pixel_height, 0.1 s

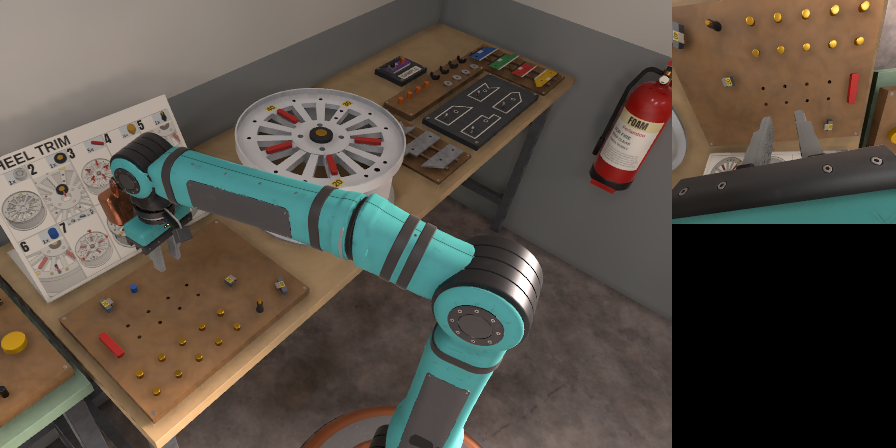R -256 772 673, 0 100 2, -55 2 -84, 28. Base. Camera 919, 6 70 71, 100 -8 0

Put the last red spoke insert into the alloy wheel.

R133289115498508501500 B500500500
